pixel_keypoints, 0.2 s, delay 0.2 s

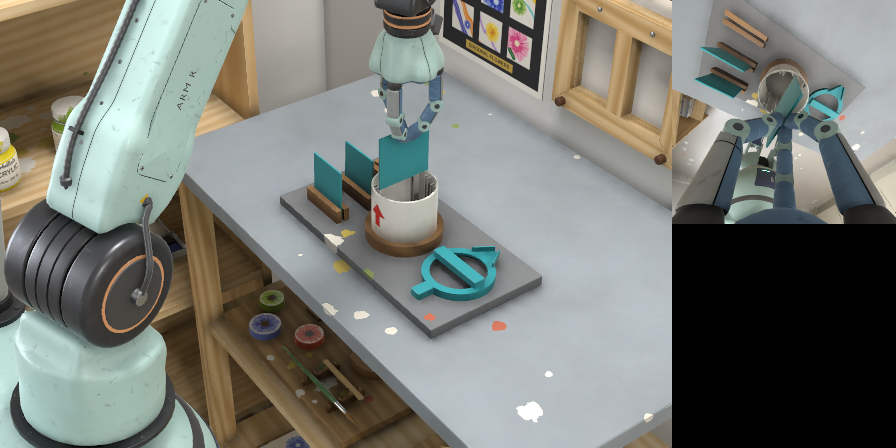R 93 -125 1442, 3 80 59, 56 48 -67, 0, tips 0 -9 146, 5 4 146, -5 4 146. Base. Camera 1762, -2 -81 -59

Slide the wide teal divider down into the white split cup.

R571247503559355510580379496t499525483i476479476m528483475 B500500500
